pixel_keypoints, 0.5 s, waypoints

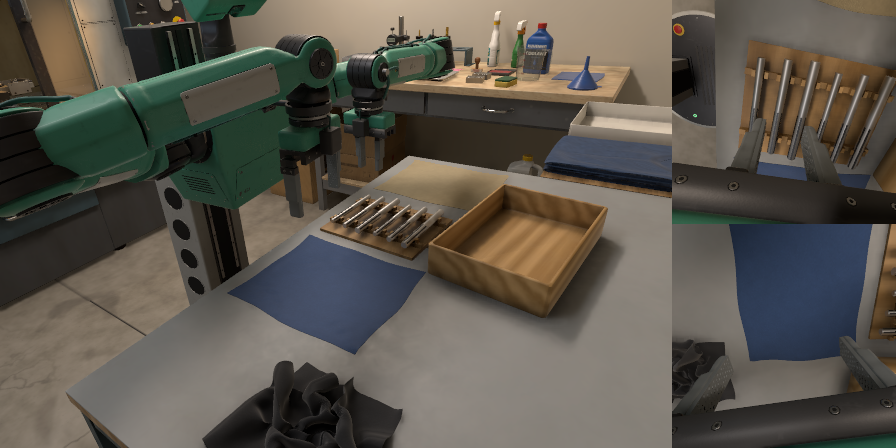R -32 -49 721, 6 88 48, 48 -45 75, 110. L 81 -144 1032, 7 88 47, 80 24 -55, 37. Base. Camera 514, -6 -88 -48

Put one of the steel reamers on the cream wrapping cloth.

R473348500458479500499433500 L511389552521461552505455546
